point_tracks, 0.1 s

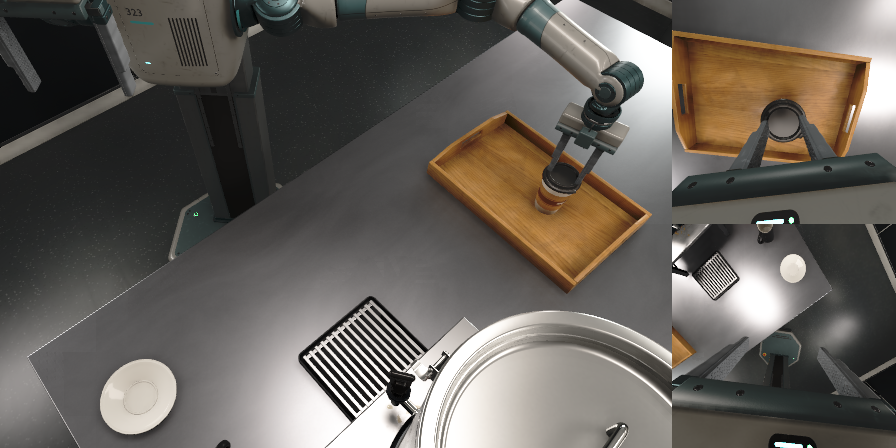R -364 -201 735, -1 56 83, -100 -5 3, 128. L 536 -123 1206, -1 56 83, 81 49 -32, 56. Camera 1976, 1 -56 -83
0: (39.1, 4.8, 0.635)
1: (130.2, 83.7, 0.733)
2: (27.3, 79.1, 0.737)
10: (586.5, 134.0, 1.107)
11: (581.2, 177.7, 1.194)
12: (550.0, 162.8, 1.218)

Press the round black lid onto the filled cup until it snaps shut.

0: (38.4, 4.6, 0.635)
1: (129.6, 83.6, 0.733)
2: (26.8, 79.0, 0.737)
10: (583.4, 138.2, 1.117)
11: (578.3, 181.2, 1.205)
12: (547.4, 166.4, 1.229)
